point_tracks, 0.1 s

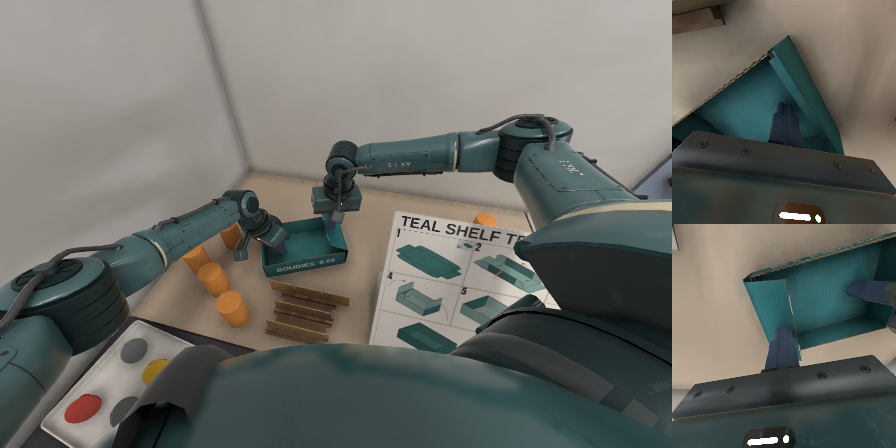R -12 -1 653, -13 60 79, -97 9 -22, 0. L -150 76 686, 26 56 78, -81 -31 49, 0. Base. Head -28 47. Camera 1418, 0 -68 -73
0: (336.6, 191.0, 0.558)
1: (334.3, 222.3, 0.655)
2: (326.9, 223.0, 0.651)
10: (259.9, 226.4, 0.592)
11: (278.7, 248.9, 0.691)
12: (283.7, 251.5, 0.681)
base: (0.000, 0.000, 0.000)
head: (-0.481, 0.819)

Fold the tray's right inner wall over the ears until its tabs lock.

0: (326.4, 201.3, 0.576)
1: (328.8, 229.8, 0.674)
2: (321.6, 230.9, 0.671)
10: (261.1, 230.4, 0.600)
11: (279.5, 252.4, 0.699)
12: (284.5, 255.0, 0.689)
